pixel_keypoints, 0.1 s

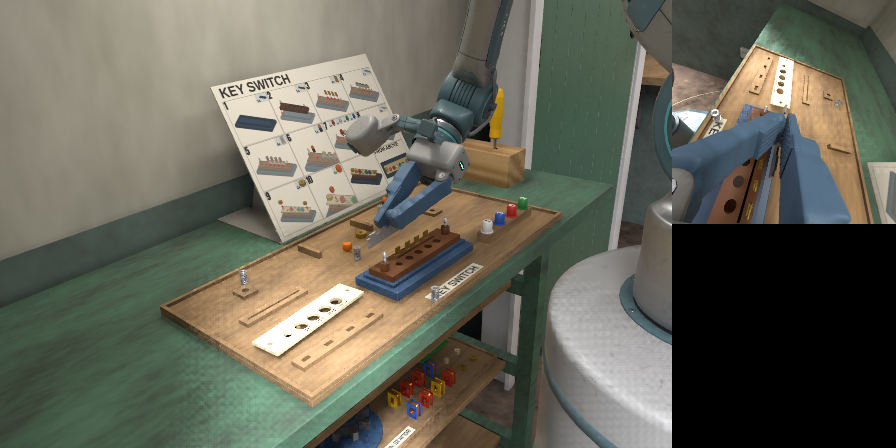R 74 -4 869, -54 80 -26, -73 -29 62, 1. Camera 442, -6 -91 -40

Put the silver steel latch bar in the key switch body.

R608398516573492520564488516
